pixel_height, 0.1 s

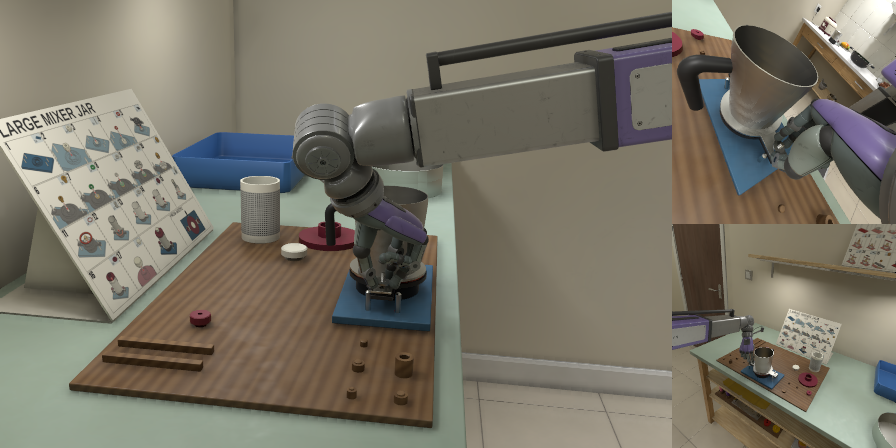R 70 333 838, -6 99 13, 89 0 45, 14, tips 16 32 122, 24 62 123, 6 61 123, -8 31 73, -18 31 66. Base. Camera 406, 1 30 95, 100 -2 0

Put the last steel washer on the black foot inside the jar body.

R382276074500499500501t500499500i500501500m500501500r500499500l500500501 B500500500
